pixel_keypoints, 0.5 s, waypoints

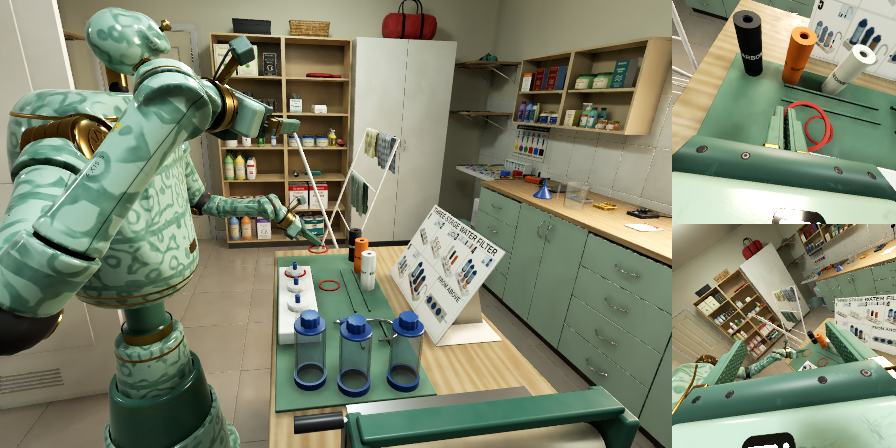R -124 -193 607, 33 -24 91, 86 47 -19, 110. L -69 63 1262, 74 57 37, 19 34 -92, 4. Base. Camera 608, 2 -94 -33

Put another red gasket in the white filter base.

R384324500 L433516400462552389462545400
